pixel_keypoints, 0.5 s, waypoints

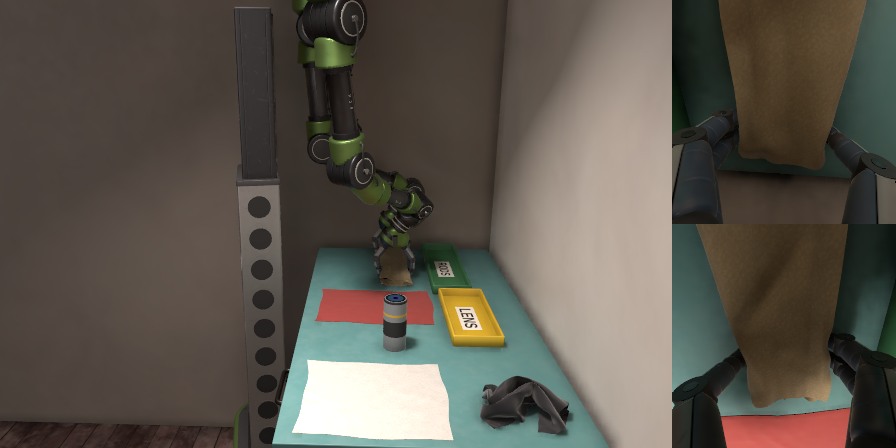R 187 154 1846, 1 96 28, 100 1 -6, 71, tips 0 -44 145, 12 43 146, -12 45 146. L 196 98 2028, 1 96 28, -100 -1 6, 73, tips 0 46 145, 12 -44 146, -12 -45 147. Base. Camera 1491, -1 -96 -28

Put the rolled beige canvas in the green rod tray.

R557513499544565499569566499t500512498i500490499m500490499 L554488499543537499565537499t500487499i500510499m500511499 B500500500
